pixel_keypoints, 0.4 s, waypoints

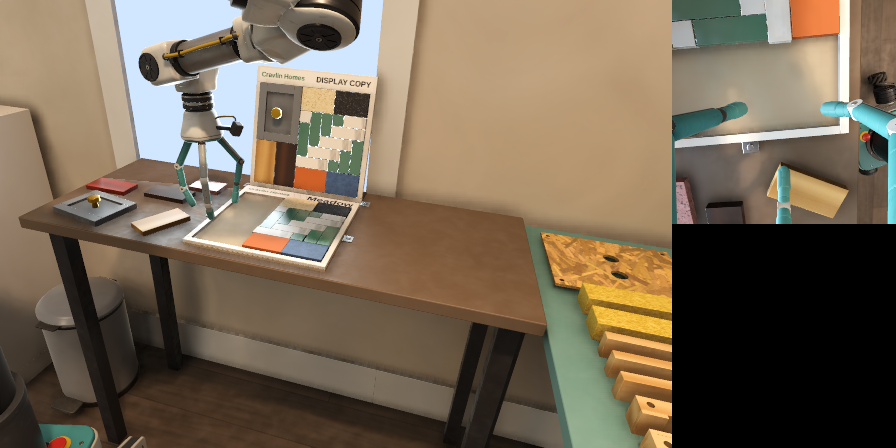R -266 -42 954, 1 90 43, -77 28 -57, 90, tips 0 -51 200, 44 26 199, -45 26 200. Base. Camera 477, 5 -88 -47

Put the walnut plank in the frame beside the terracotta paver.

R330364602355426611319450589t500500500i500500500m500500500 B500500500
